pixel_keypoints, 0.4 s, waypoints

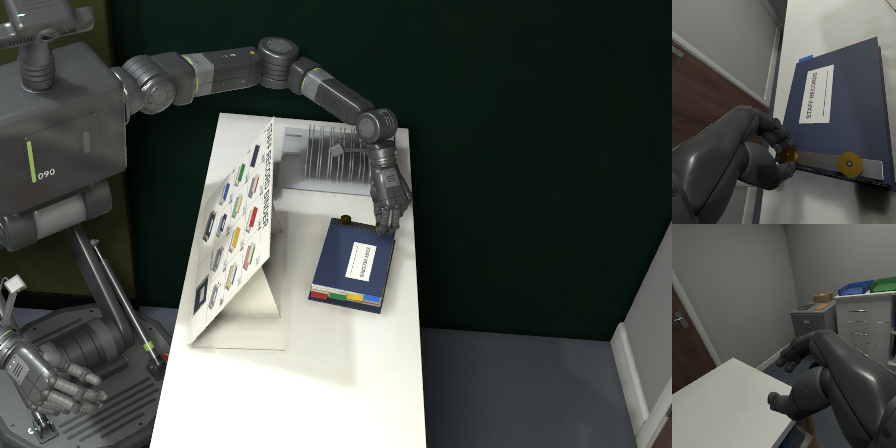R -387 265 1408, 79 37 48, 32 43 -85, 35, tips 15 22 124, 24 72 125, 7 72 125, -10 40 66, -21 39 60. L 101 0 1965, -8 73 68, -41 -64 65, 14, tips 12 -32 124, 25 -62 125, 6 -60 125, -10 -43 56, -22 -42 51. Base. Camera 1383, 9 -73 -68

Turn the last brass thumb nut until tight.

R187712500258731498261759501t500500500i500500500m500500500r500500499l500500500 L551437500543494498544504502t499474490i496515495m500512494r500500500l500500501 B500500500
